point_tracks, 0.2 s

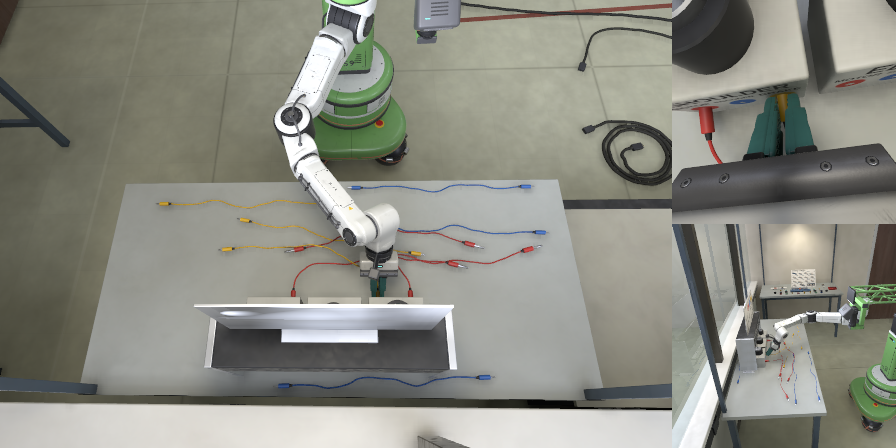R 111 183 1140, 3 85 53, -100 1 4, 10. Base. Camera 1181, -4 -39 -92
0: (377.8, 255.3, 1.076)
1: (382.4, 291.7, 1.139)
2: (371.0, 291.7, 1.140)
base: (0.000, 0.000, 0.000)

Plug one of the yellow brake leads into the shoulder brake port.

0: (377.8, 254.9, 1.076)
1: (385.0, 291.2, 1.139)
2: (368.3, 291.1, 1.140)
